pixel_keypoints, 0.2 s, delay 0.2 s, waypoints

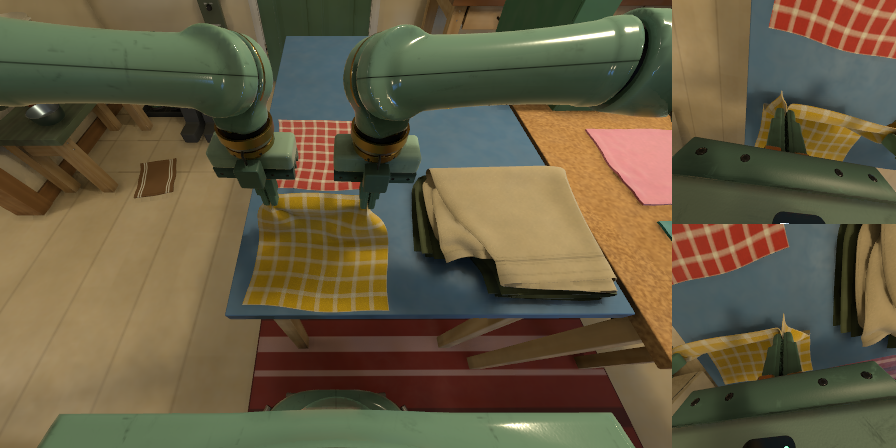R 53 -40 441, 0 52 86, 100 3 -2, 2. L -112 -46 447, 0 52 86, 100 3 -2, 2. Base. Head 0 57. Camera 1236, 0 -54 -84

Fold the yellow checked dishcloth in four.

R539360548525443536535444536 L419355545442439535432438534 B473503498 E498498
